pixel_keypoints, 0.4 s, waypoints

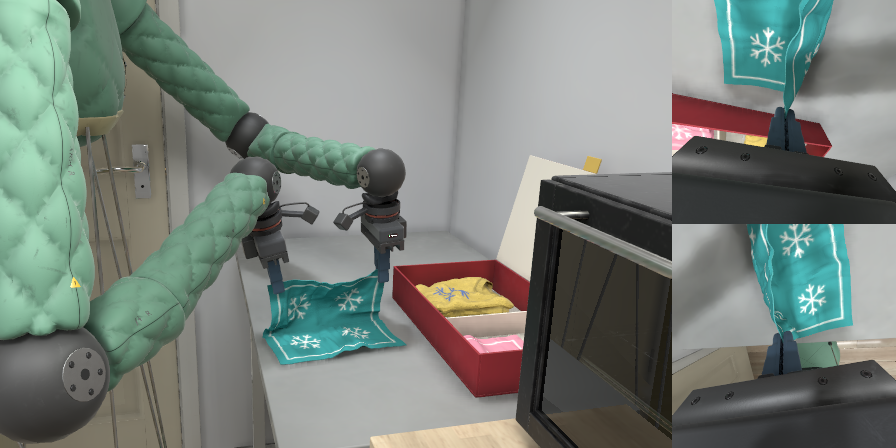R -108 113 1107, 14 88 46, 30 41 -86, 2. L 90 99 1169, 4 92 39, -29 -36 89, 2. Base. Camera 506, 1 -97 -26

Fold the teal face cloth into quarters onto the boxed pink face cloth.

R433524473443597486445611482 L551507471546581486552594482 B500500500
